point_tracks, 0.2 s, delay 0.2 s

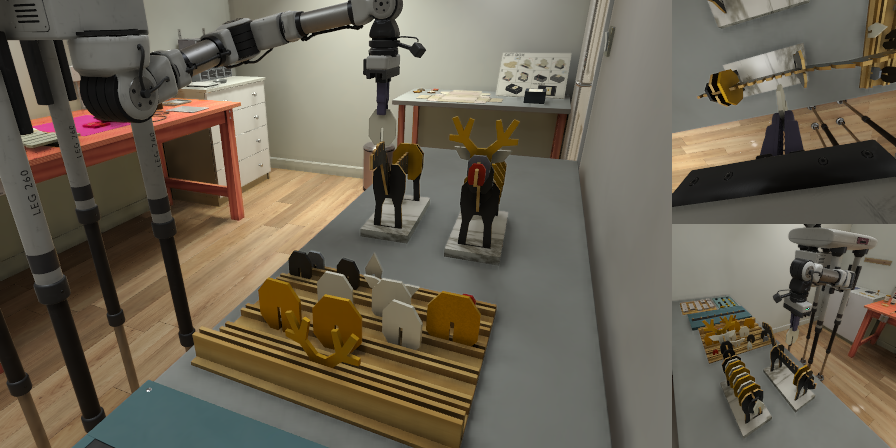R 110 -272 1070, 1 92 40, -39 37 -84, 4. Base. Camera 493, -2 -91 -41
0: (383.1, 54.2, 1.022)
1: (383.0, 107.4, 1.080)
2: (379.9, 109.0, 1.060)
base: (0.000, 0.000, 0.000)

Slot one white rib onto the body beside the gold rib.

0: (404.7, 54.3, 1.083)
1: (403.7, 104.7, 1.140)
2: (401.6, 106.0, 1.123)
